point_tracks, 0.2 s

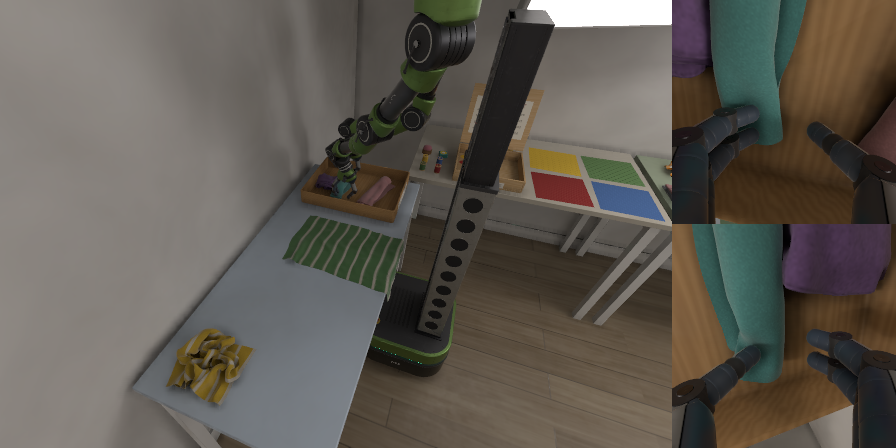R 56 -284 1694, -29 64 71, -89 -45 5, 42, tips 0 -30 146, 12 29 147, -12 28 147. L 34 -145 1561, -15 69 71, 92 36 -15, 43, tips 0 30 145, 12 -30 147, -12 -30 147. Base. Camera 1760, 0 -75 -66
0: (353.1, 150.6, 1.609)
1: (350.9, 171.6, 1.692)
2: (340.4, 166.4, 1.695)
3: (0.000, -0.030, 0.146)
4: (0.012, 0.029, 0.147)
5: (-0.012, 0.028, 0.147)
10: (346.3, 173.3, 1.476)
11: (348.0, 195.2, 1.556)
12: (336.0, 190.8, 1.566)
13: (0.000, 0.030, 0.145)
14: (0.012, -0.030, 0.147)
15: (-0.012, -0.030, 0.147)
base: (0.000, 0.000, 0.000)

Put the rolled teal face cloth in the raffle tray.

0: (353.2, 148.3, 1.600)
1: (351.1, 169.5, 1.684)
2: (340.5, 164.2, 1.687)
4: (0.012, 0.028, 0.147)
5: (-0.012, 0.029, 0.147)
10: (346.8, 170.4, 1.465)
11: (348.1, 192.8, 1.545)
12: (336.0, 188.2, 1.554)
13: (0.000, 0.029, 0.145)
14: (0.012, -0.032, 0.147)
15: (-0.012, -0.030, 0.148)
